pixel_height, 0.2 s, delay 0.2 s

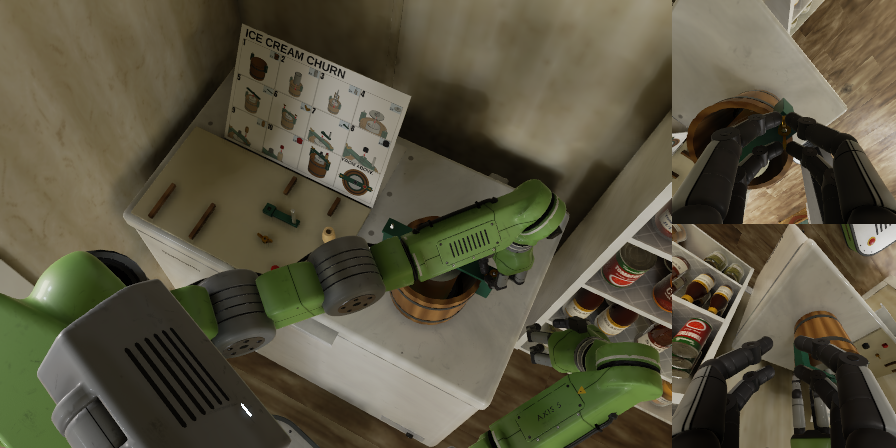R 375 1094 304, -9 89 45, -98 0 -19, 22, tips 18 -19 147, 18 19 147, -18 19 147, -18 -19 147. L 304 1132 443, 0 100 0, 29 0 -96, 2, tips 19 8 146, 18 -10 147, -18 -8 146, -18 10 146. Base. Camera 1370, 0 90 43, 100 0 0

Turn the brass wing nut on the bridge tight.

R549336277500500500499t500500500i500500500m500500500r500500500 L497266256500401500511t500505500i500495499m500493499r500505499 B500500500
